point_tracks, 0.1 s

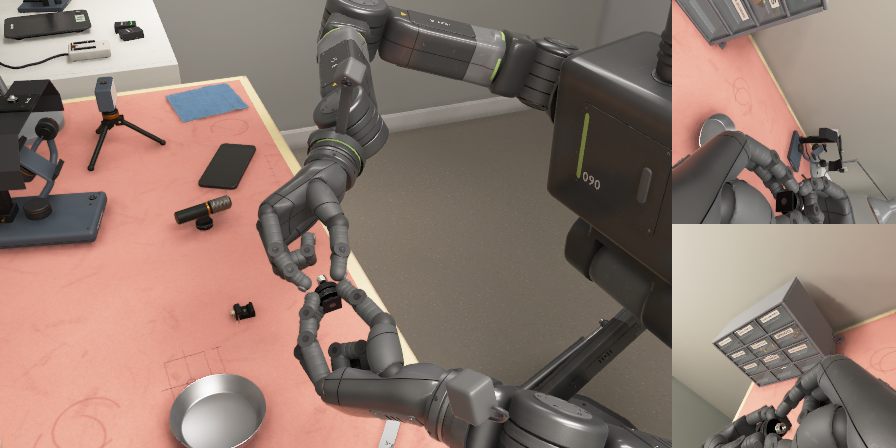R -16 46 604, 33 76 -56, -94 23 -24, 8, tips 15 30 124, 15 64 125, 7 43 72, -10 41 65, -22 40 59. L -6 72 587, -33 -72 61, 84 -52 -15, 14, tips 14 -30 124, 23 -58 125, 6 -60 125, -10 -43 56, -22 -42 51. Camera 616, 0 -81 -58
0: (282.2, 180.1, 0.671)
1: (332.3, 268.5, 0.607)
2: (303.9, 276.0, 0.600)
3: (0.015, 0.030, 0.124)
4: (0.015, 0.064, 0.125)
5: (0.007, 0.043, 0.072)
6: (-0.010, 0.041, 0.065)
7: (-0.022, 0.040, 0.059)
10: (377.3, 420.2, 0.514)
11: (344.4, 292.1, 0.584)
12: (312.9, 310.8, 0.590)
13: (0.014, -0.030, 0.124)
14: (0.023, -0.058, 0.125)
15: (0.006, -0.060, 0.125)
16: (-0.010, -0.043, 0.056)
17: (-0.022, -0.042, 0.051)

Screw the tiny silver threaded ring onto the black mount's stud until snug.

0: (282.6, 180.7, 0.670)
1: (332.2, 271.6, 0.610)
2: (305.3, 274.2, 0.597)
3: (0.015, 0.031, 0.124)
4: (0.015, 0.063, 0.125)
5: (0.007, 0.043, 0.074)
6: (-0.010, 0.041, 0.066)
7: (-0.021, 0.039, 0.060)
10: (376.9, 420.2, 0.514)
11: (337.5, 296.0, 0.586)
12: (319.0, 307.0, 0.589)
13: (0.017, -0.054, 0.115)
14: (0.021, -0.046, 0.121)
15: (0.006, -0.049, 0.119)
16: (-0.011, -0.042, 0.056)
